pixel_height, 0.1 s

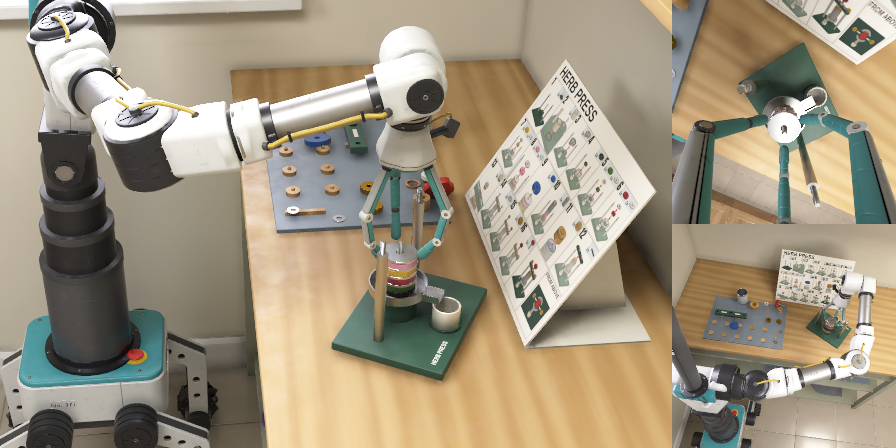R 107 892 1298, 0 100 0, 12 0 -99, 53, tips 0 -33 199, 28 16 200, -28 16 199. Base. Camera 1025, 1 55 83, 100 -2 0

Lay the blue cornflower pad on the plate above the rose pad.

R399245132500500500504t500499500i502502500m497501500 B500500500
